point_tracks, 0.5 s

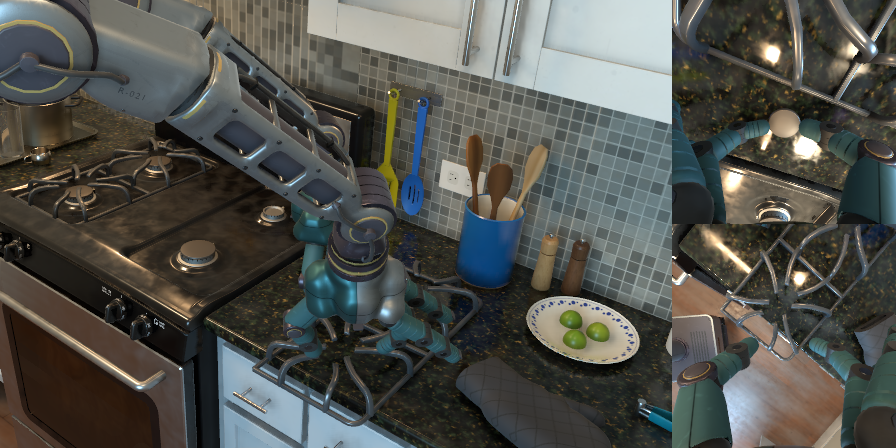R 23 197 1194, -3 64 77, 100 -3 6, 89, tips 0 -60 232, 37 164 207, 0 58 235, -37 164 207. L -27 130 1556, 0 86 51, -27 49 -83, 46, tips 0 39 211, 37 -164 207, 0 -35 213, -37 -164 207. Camera 877, 6 -87 -48
0: (352.3, 302.7, 1.102)
1: (315.6, 344.2, 1.191)
2: (381.7, 341.5, 1.197)
3: (0.000, -0.060, 0.232)
4: (0.037, 0.164, 0.207)
5: (0.000, 0.058, 0.235)
6: (-0.037, 0.164, 0.207)
10: (321.7, 236.0, 1.494)
11: (318.0, 292.3, 1.528)
12: (326.6, 275.2, 1.583)
13: (0.000, 0.039, 0.211)
14: (0.037, -0.164, 0.207)
15: (0.000, -0.035, 0.213)
16: (-0.037, -0.164, 0.207)

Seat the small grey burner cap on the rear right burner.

0: (352.3, 302.6, 1.102)
1: (315.5, 344.1, 1.191)
2: (381.8, 341.4, 1.198)
4: (0.037, 0.163, 0.207)
6: (-0.037, 0.163, 0.207)
10: (321.5, 238.7, 1.497)
11: (318.1, 294.6, 1.532)
12: (326.5, 277.8, 1.585)
13: (0.000, 0.039, 0.214)
14: (0.037, -0.153, 0.215)
15: (0.000, -0.032, 0.210)
16: (-0.037, -0.153, 0.215)
